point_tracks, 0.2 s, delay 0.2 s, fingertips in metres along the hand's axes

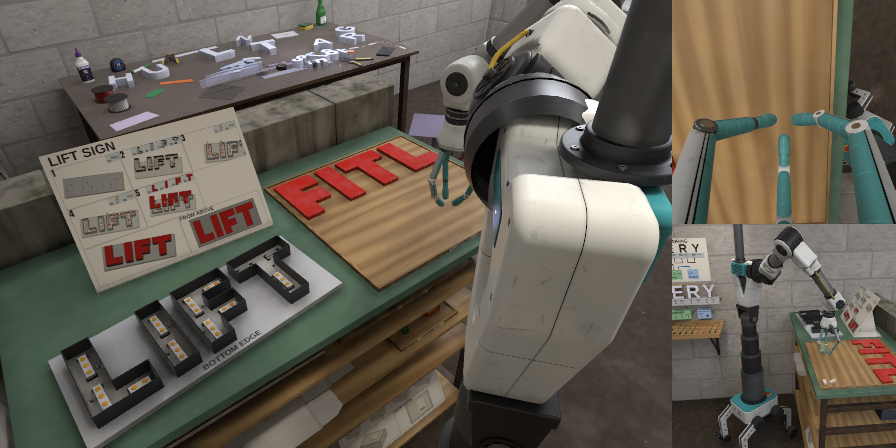R 267 -59 1080, 3 80 60, 3 60 -80, 22, tips 0 -17 200, 15 9 200, -15 9 200. Base. Camera 1549, -3 -80 -60
0: (452.9, 153.8, 1.008)
1: (444.5, 193.7, 1.097)
2: (448.5, 203.4, 1.063)
3 thumb: (0.000, -0.017, 0.200)
4 index: (0.015, 0.009, 0.200)
5 middle: (-0.015, 0.009, 0.200)
base: (0.000, 0.000, 0.000)

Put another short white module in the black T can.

0: (490.8, 141.0, 1.053)
1: (481.1, 180.2, 1.142)
2: (483.5, 189.1, 1.109)
